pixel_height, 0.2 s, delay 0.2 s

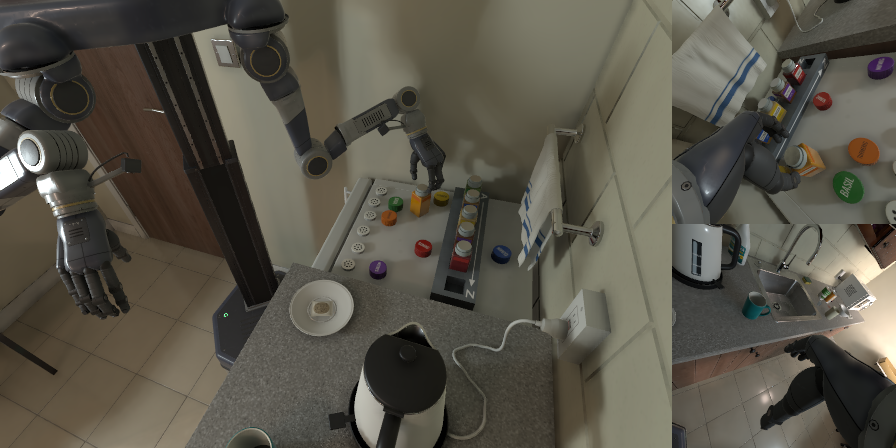R -414 489 371, 0 100 0, 32 0 -95, 96, tips 15 -12 123, 21 106 124, 4 106 125, -13 107 122, -28 104 102. L 212 669 825, 0 100 0, -56 0 83, 55, tips 14 -12 124, 24 -82 126, 7 -82 125, -10 -40 66, -22 -39 59. Base. Camera 791, -5 71 71, 100 7 0

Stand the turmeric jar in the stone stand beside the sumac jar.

R122280302500500500500 L422183115500500500500t500500500i500500500r500500500l500500500 B500500500
